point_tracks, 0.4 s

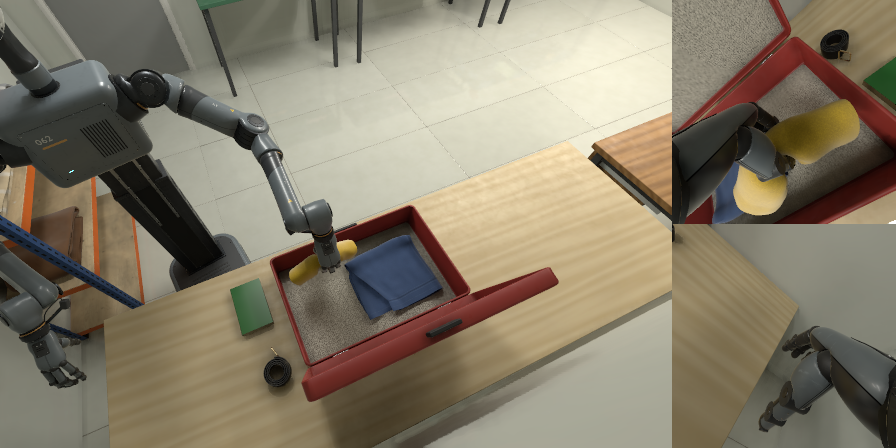R -770 405 996, 4 53 85, 41 76 -50, 96, tips 16 -11 122, 29 104 124, 6 105 125, -18 104 121. L -43 119 1101, -10 24 97, -39 -90 19, 12, tips 17 -34 123, 25 -62 124, 6 -63 124, -14 -60 122. Base. Camera 1172, -4 -53 -85
0: (45.0, 350.8, 0.895)
1: (75.6, 340.9, 1.025)
2: (76.7, 378.6, 0.967)
3: (0.016, -0.011, 0.122)
4: (0.029, 0.104, 0.124)
5: (0.006, 0.105, 0.125)
6: (-0.018, 0.104, 0.121)
10: (324.3, 253.6, 0.985)
11: (319.9, 254.6, 1.104)
12: (323.7, 263.7, 1.098)
13: (0.017, -0.034, 0.123)
14: (0.025, -0.062, 0.124)
15: (0.006, -0.063, 0.124)
16: (-0.014, -0.060, 0.122)
base: (0.000, 0.000, 0.000)

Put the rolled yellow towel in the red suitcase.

0: (44.9, 350.9, 0.895)
1: (75.5, 341.0, 1.025)
2: (76.6, 378.6, 0.967)
3: (0.016, -0.011, 0.123)
4: (0.029, 0.104, 0.125)
5: (0.006, 0.106, 0.125)
10: (324.1, 257.8, 0.999)
11: (320.1, 259.2, 1.117)
12: (322.4, 264.8, 1.114)
13: (0.018, -0.042, 0.120)
14: (0.025, -0.058, 0.122)
15: (0.006, -0.060, 0.123)
16: (-0.014, -0.059, 0.121)
